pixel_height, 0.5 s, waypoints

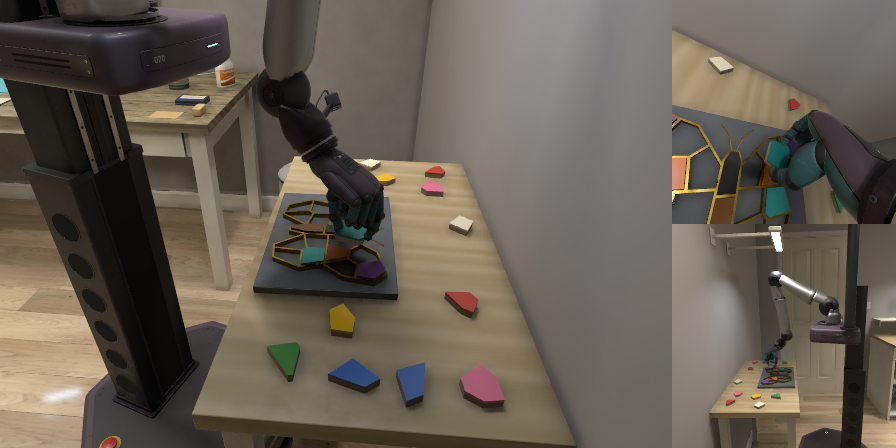R 37 373 569, 0 100 1, 89 1 -45, 23, tips 15 18 124, 15 68 126, 7 44 64, -10 42 57, -22 42 52. Base. Camera 444, 1 54 84, 100 -2 0

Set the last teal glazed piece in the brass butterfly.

R335203072498580500485t501510498i501490498m500501499r500500500l500500500
